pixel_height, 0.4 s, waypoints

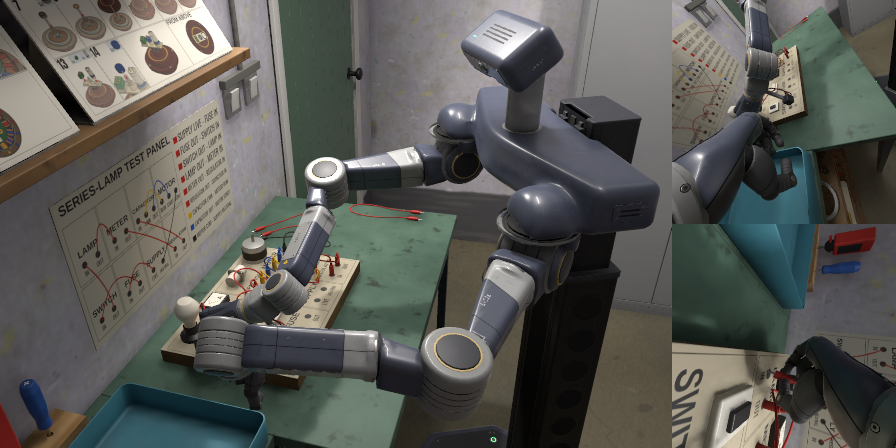R -301 815 953, -40 69 60, -83 0 -55, 0, tips 15 37 106, 18 57 108, 6 45 62, -10 43 56, -22 42 51. L -163 715 694, 0 100 0, 4 0 -100, 10, tips 18 -30 106, 18 -65 108, 6 -44 75, -10 -40 66, -21 -39 59. Base. Camera 874, -2 50 87, 100 5 0

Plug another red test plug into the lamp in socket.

R215341048500500500500t505521487i505480486m500500501r500500501l501500500 L258393159500500500501t500500500i500500500m500501501r500500500l500500500 B500500500
